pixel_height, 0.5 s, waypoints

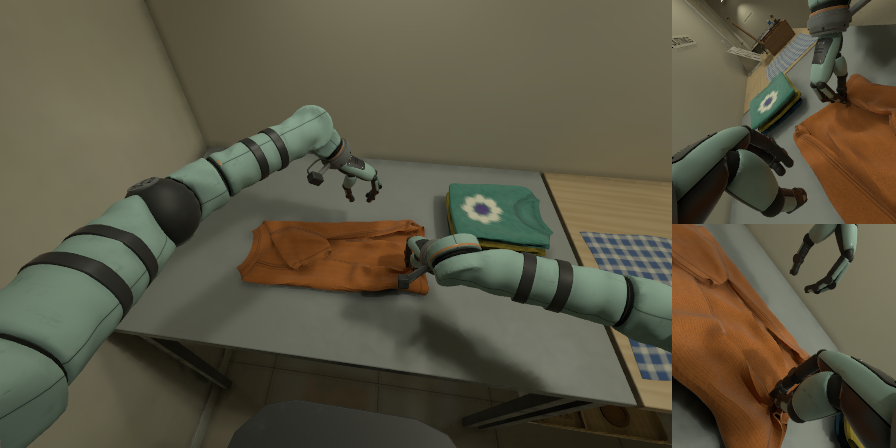R 159 572 336, 0 100 0, -11 0 99, 0, tips 12 43 101, 18 45 105, 1 43 104. L 49 495 471, 0 100 0, -100 0 -7, 26, tips 13 -20 104, 18 -59 105, 3 -59 105. Base. Head 8 46. Camera 596, -1 78 62, 100 1 0

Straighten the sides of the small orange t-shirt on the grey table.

R412266020500502501500t506526483i497476486m503491494 L359196102500500500499t500500500i500501500m500500500 B500500500 E500500
